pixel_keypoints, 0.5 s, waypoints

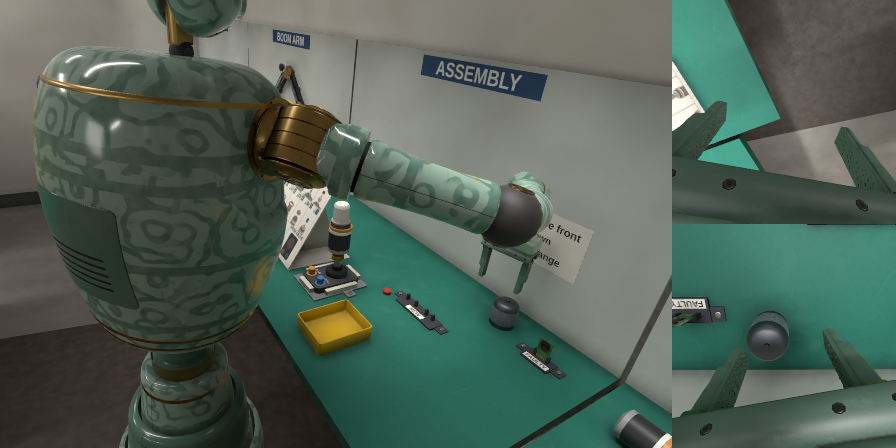R 374 125 965, -8 90 44, -68 -37 63, 76. L -447 -168 1277, -8 89 44, -99 -11 5, 110. Base. Camera 623, 8 -90 -44

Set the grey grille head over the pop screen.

R689524500694609498656578501 L349357500 B500500500
